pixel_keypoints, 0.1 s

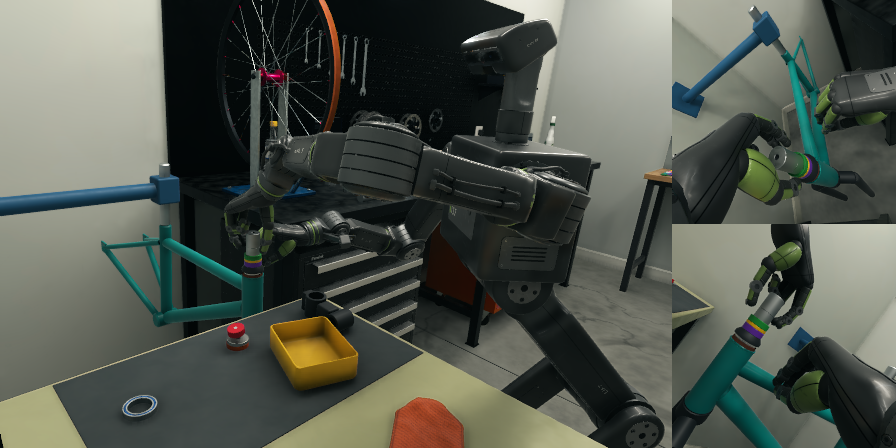R -181 90 1052, -65 74 -18, -55 -62 -56, 0, tips 14 42 123, 21 51 126, 4 50 125, -12 51 122, -28 53 109. L -173 42 945, -7 96 28, 84 20 -50, 43, tips 15 -17 125, 23 -76 126, 6 -76 125, -10 -40 66, -21 -39 60. Base. Camera 414, 6 -96 -28

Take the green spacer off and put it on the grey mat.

R456500500t500502499i500497499m500499500r500500500l500501500 L416454505426543506405534503t500501500i500499500m500499500r500500500l500500500 B500500500
